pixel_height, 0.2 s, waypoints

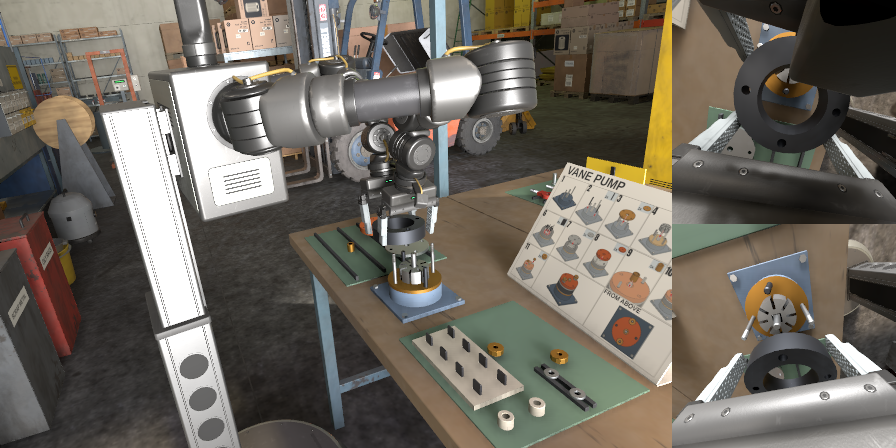R 118 419 964, -7 98 19, -94 0 -35, 110. L 90 421 1039, 6 98 -18, -93 0 -36, 110. Base. Camera 575, -4 37 93, 99 11 0

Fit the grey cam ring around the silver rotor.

R412234160505499502499 L401226162494500496500 B500500500
